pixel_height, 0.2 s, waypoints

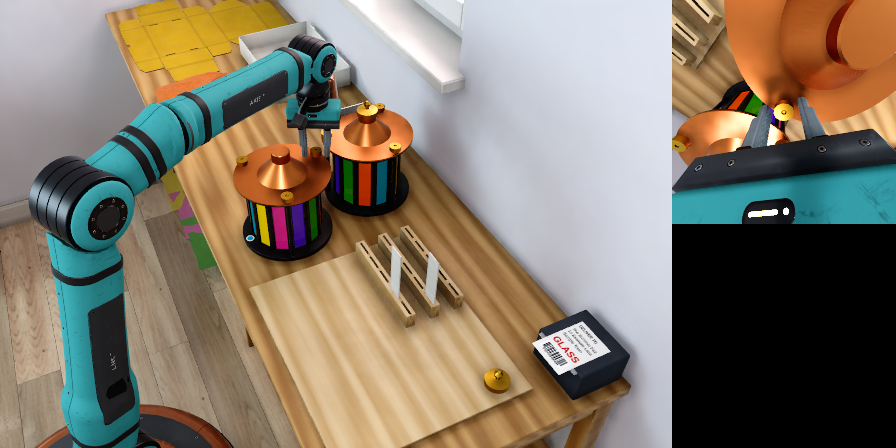R -67 888 1196, 0 100 0, -100 0 7, 38. Camera 1072, -2 68 73, 100 3 0

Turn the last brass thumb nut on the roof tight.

R315149185500500500500
